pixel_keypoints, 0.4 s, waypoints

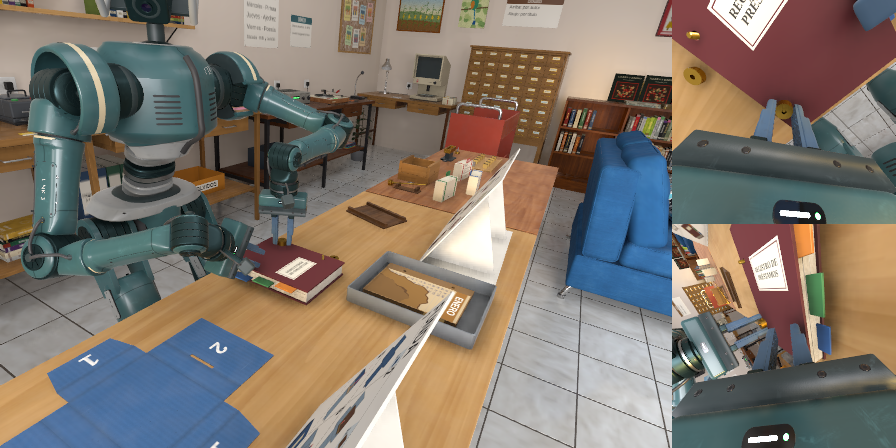R -177 73 894, 38 26 89, -34 93 -12, 19. L -133 37 1005, -8 91 40, -100 -8 -2, 23. Base. Camera 493, 8 -91 -40

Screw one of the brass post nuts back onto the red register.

R386533502423535502415564501 L447453500443517513449526486 B500500500
